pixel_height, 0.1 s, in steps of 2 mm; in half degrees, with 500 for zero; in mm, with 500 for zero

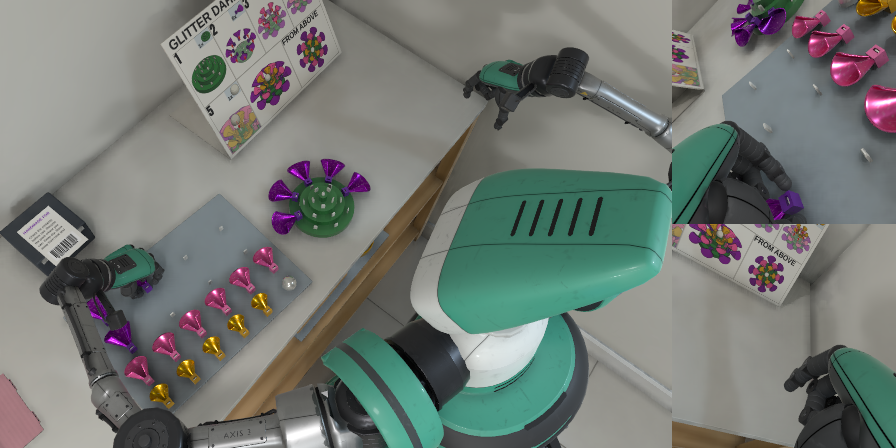R 362 905 714, 1 100 0, -59 1 81, 52, tips 15 1 125, 15 92 126, 6 43 74, -10 40 66, -22 39 59. L -291 1114 398, -1 100 0, -69 -1 -72, 12, tips 15 -28 125, 15 -66 125, 6 -43 74, -10 -40 66, -22 -39 60. Camera 1938, 7 89 44, 100 -8 0

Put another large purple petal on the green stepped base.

R482107516t501500499i500500500m500500500r500500501l500500500 L146285412500500500495t500494500i500504500m500500500r500500500l500500500
